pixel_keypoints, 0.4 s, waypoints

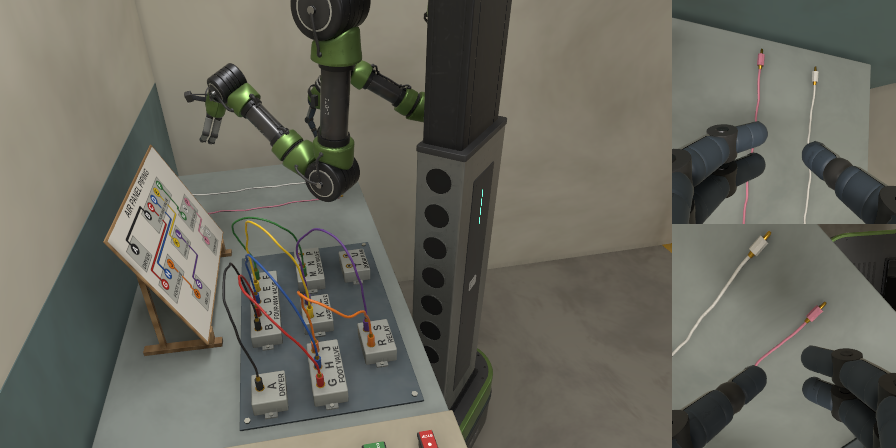R -42 -271 1568, 0 86 51, 83 28 -48, 22, tips 0 -20 146, 12 20 146, -12 19 147. L -362 -253 1439, -39 64 67, -15 -76 64, 23, tips 0 21 146, 12 -19 147, -12 -19 147. Base. Camera 822, -6 -84 -54

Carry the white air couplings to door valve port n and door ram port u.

R483330537495376541502377540t500500500i500500500m500500500 L372359598355395582350407574t500500500i500500500m500500500 B500500500
